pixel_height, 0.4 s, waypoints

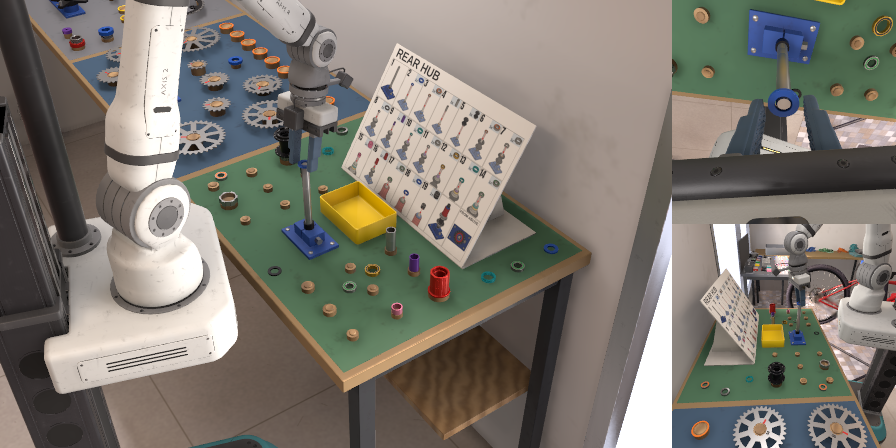R -87 832 1271, -12 98 -13, 74 0 -68, 35. Camera 1023, -2 61 79, 100 3 0

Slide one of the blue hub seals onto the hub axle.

R303154202508500492500
